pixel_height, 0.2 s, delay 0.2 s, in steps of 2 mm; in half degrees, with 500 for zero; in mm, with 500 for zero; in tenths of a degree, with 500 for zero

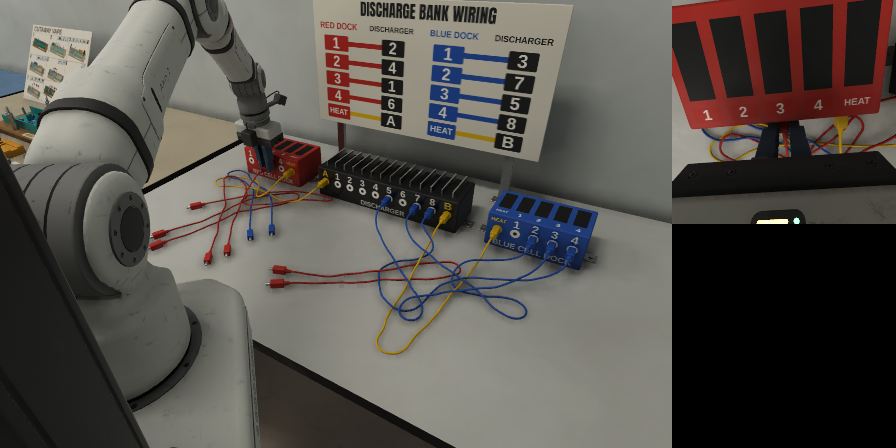R -199 506 1036, 5 99 9, 83 0 -56, 12. Base. Camera 1316, -2 56 83, 100 4 0

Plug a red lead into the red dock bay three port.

R265164405500500500515 B500500500
